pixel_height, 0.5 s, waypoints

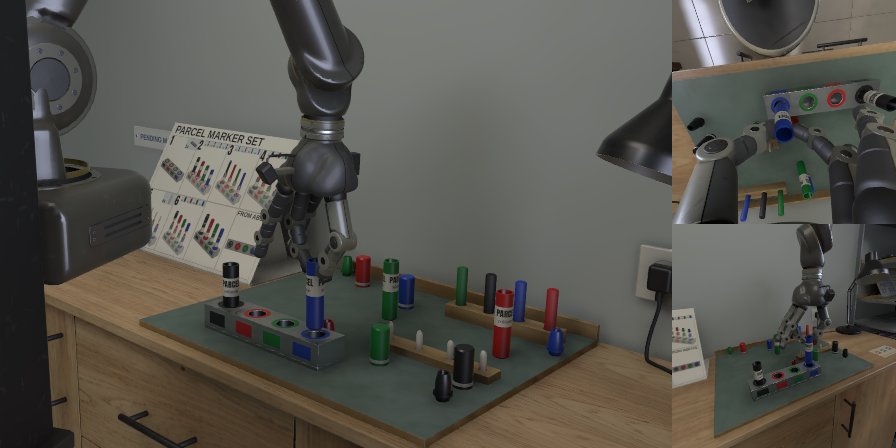R -22 319 1119, -3 100 5, -61 -6 79, 19, tips 0 -23 175, 30 98 176, 0 20 177, -30 98 176. Base. Camera 480, 0 23 97, 100 -2 0

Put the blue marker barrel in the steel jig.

R315266153500500500486t500517493i500500500m500473489r500500500 B500500500
